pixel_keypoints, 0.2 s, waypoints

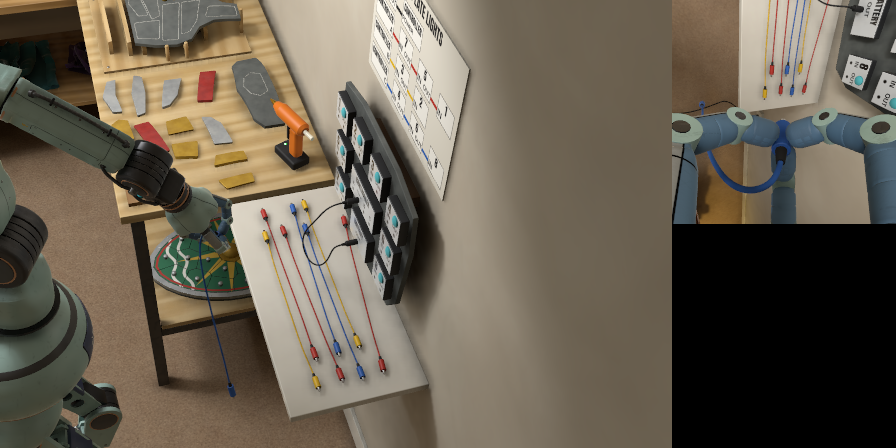R -212 25 1657, 40 46 79, 91 -16 -37, 8, tips 0 -13 131, 9 5 131, -11 6 131. Base. Camera 2425, 5 -67 -74

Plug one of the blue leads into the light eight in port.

R355502527389543523397543523t500514490i481489483m520487480 B500500500
